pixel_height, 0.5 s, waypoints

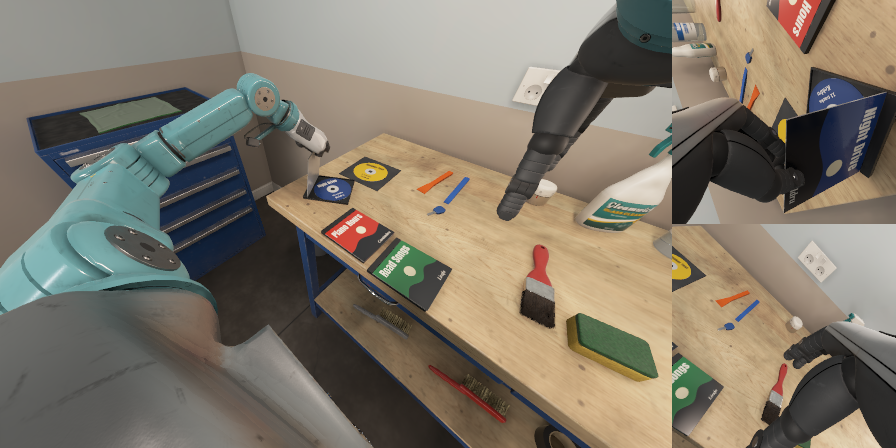R 190 125 189, 0 100 0, 68 0 73, 96, tips 15 -12 123, 21 106 124, 4 106 125. L -58 305 600, 4 68 73, -92 -27 30, 0, tips 16 -38 124, 20 -51 125, 4 -48 125. Camera 436, 0 71 71, 100 0 0

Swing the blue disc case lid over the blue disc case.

R526177311 L317151128500500505500t499493497i500504498m500503498
